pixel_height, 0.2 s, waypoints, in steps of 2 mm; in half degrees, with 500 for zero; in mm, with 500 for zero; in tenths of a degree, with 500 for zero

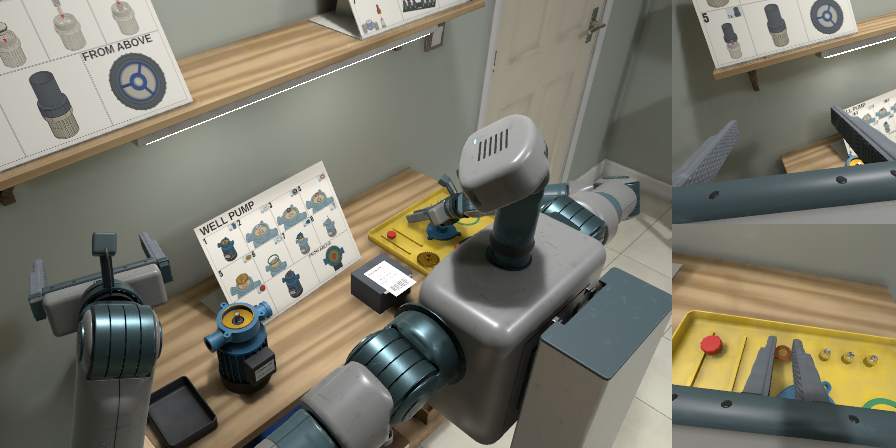R 221 1102 1469, -53 61 58, 74 0 68, 22. L -341 543 640, -44 28 85, 89 3 45, 128. Base. Camera 1939, -1 61 79, 100 1 0

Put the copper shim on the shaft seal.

R400214442500487500498 L093256698500500500500 B500500500
